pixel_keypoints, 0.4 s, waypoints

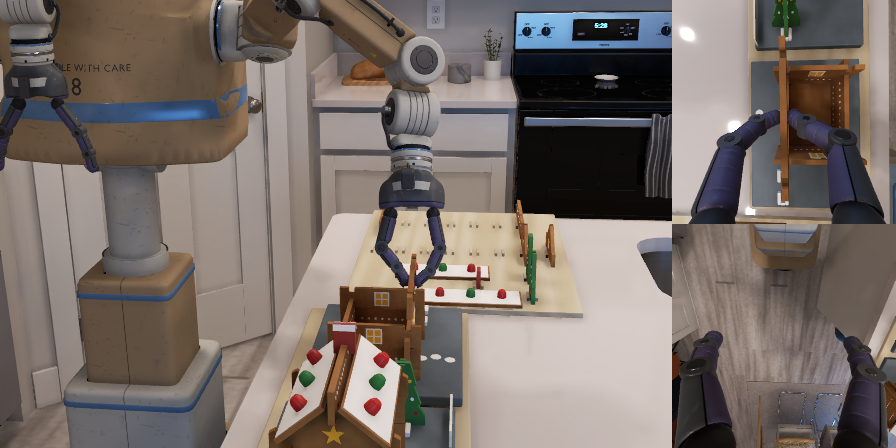R -434 -92 1346, 2 95 31, 99 2 -13, 126, tips 0 -74 146, 0 74 147. L 106 73 1257, -1 99 -17, -99 1 11, 2, tips 0 10 145, 0 -9 146. Base. Camera 604, -2 -95 -30

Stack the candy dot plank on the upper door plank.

R201287500165406500257408500 L573452499567578498580578499t500492496i500512494 B500500500
